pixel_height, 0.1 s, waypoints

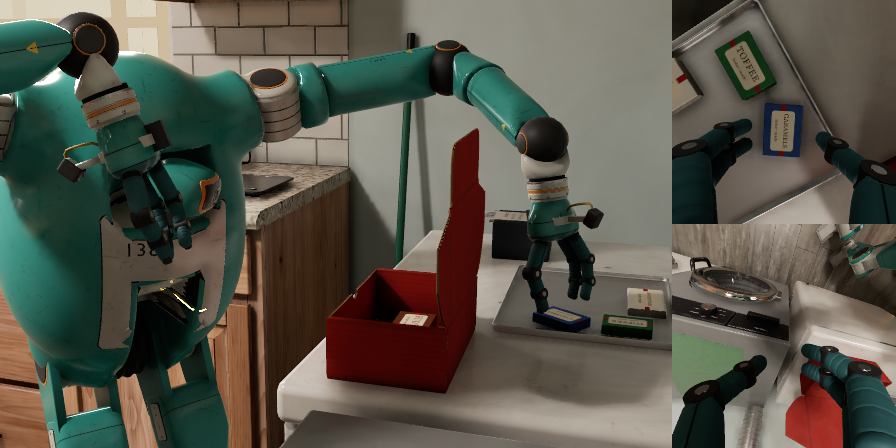R -190 229 893, 35 94 -4, 1 4 100, 37, tips 0 -28 145, 12 27 146, -12 27 146. L 335 385 1172, 13 98 -13, -79 2 -61, 70, tips 0 44 146, 12 -43 147, -12 -43 147. Base. Camera 435, 0 23 97, 100 1 0

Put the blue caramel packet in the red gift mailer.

R168243206500500500501t500500500i500500500m500500500 L560297047500500500501t500500500m500500500 B500500500
